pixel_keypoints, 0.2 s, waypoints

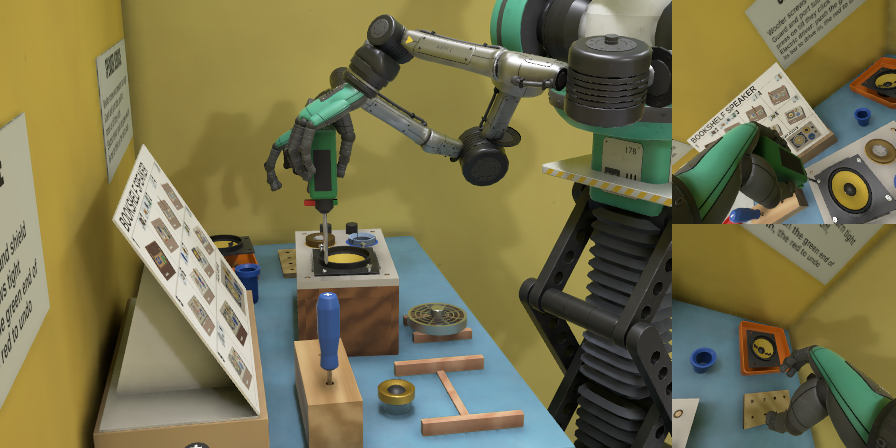R -84 -76 1594, 1 96 29, -91 -11 39, 60, tips 15 9 124, 24 84 125, 6 84 125, -10 40 66, -21 39 60. L -21 -84 1249, 1 95 32, 99 -4 10, 36, tips 9 -21 124, 23 -70 126, 5 -72 126, -13 -71 122, -28 -66 109. Base. Camera 593, -2 -95 -30

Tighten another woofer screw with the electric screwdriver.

R455350500476443499438437501t500500500i500500500m500499500r500500500l501500499 L494295499508411497482411502t508462487i498518495m499515495r501508498l500500500 B500500500
